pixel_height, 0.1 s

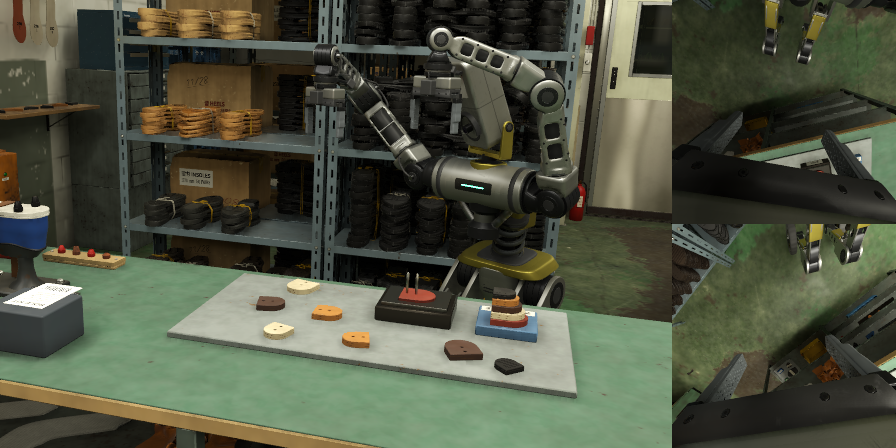R -26 227 1994, 0 100 0, 72 0 -69, 110. L 249 177 1749, 0 100 0, 72 0 -69, 110. Base. Camera 512, 1 24 97, 100 -4 0

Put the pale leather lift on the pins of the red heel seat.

R323130285500500500500 L433125335500500500500 B500500481
